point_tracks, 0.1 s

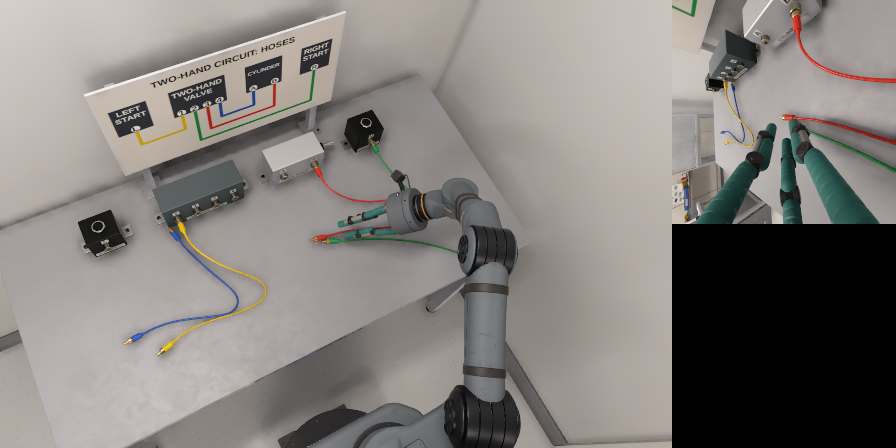R 29 7 1360, -81 21 55, 33 -60 73, 24. Camera 1326, 11 -39 -91
0: (388.4, 215.1, 1.295)
1: (343.9, 231.0, 1.344)
2: (349.5, 220.4, 1.376)

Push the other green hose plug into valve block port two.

0: (385.4, 219.1, 1.319)
1: (342.0, 238.1, 1.361)
2: (345.7, 226.7, 1.394)
